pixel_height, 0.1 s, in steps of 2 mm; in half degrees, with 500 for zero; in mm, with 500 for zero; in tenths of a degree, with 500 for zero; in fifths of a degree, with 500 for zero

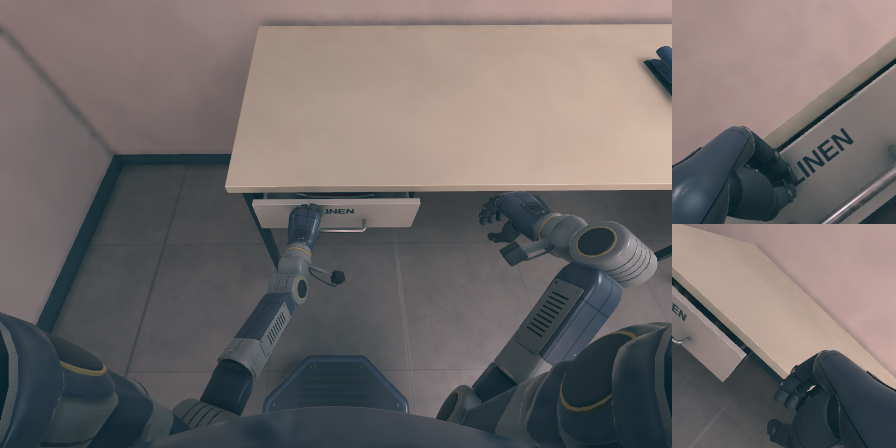R 311 548 306, -3 98 17, -18 -17 97, 18, tips 15 30 124, 21 63 125, 4 63 125, -13 64 122, -28 65 109. L -50 713 431, 12 71 70, -12 71 -70, 0, tips 15 -43 123, 22 -53 126, 5 -49 125, -13 -50 122, -28 -53 109. Base. Head 0 60. Camera 1450, 0 87 50, 100 0 0

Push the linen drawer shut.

R489227451500500500501t500499500i500501500m500499500r500500500l500500500 L317212368500500500500t500497499i500502499m500499500r500500500l500500500 B500500500
